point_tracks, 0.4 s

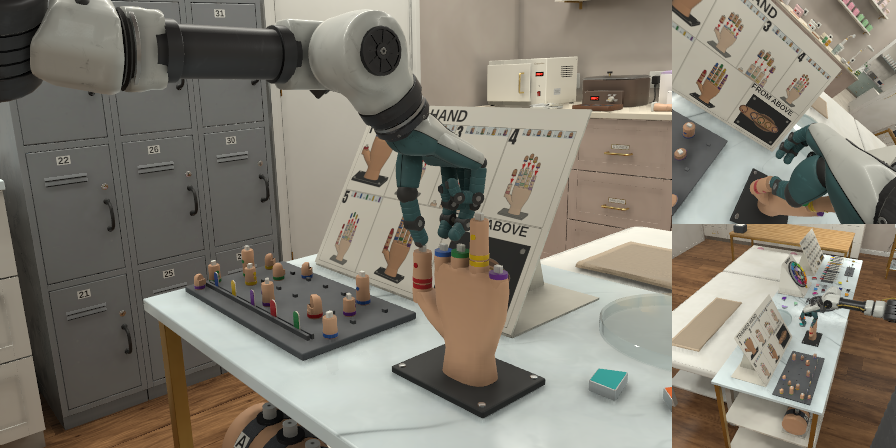R 111 8 701, 6 97 24, 83 -18 52, 26, tips 16 27 124, 24 67 126, 7 67 125, -10 40 66, -21 39 60. Base. Camera 331, -5 -97 -24
0: (432.7, 121.7, 0.672)
1: (419.1, 233.8, 0.689)
2: (449.8, 226.3, 0.713)
3: (0.016, 0.027, 0.124)
4: (0.024, 0.067, 0.126)
5: (0.007, 0.067, 0.125)
6: (-0.010, 0.040, 0.066)
7: (-0.021, 0.039, 0.060)
base: (0.000, 0.000, 0.000)

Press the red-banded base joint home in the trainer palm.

0: (431.4, 125.1, 0.672)
1: (417.7, 236.9, 0.689)
2: (448.0, 229.5, 0.713)
3: (0.015, 0.026, 0.125)
4: (0.024, 0.066, 0.126)
5: (0.007, 0.066, 0.125)
base: (0.000, 0.000, 0.001)
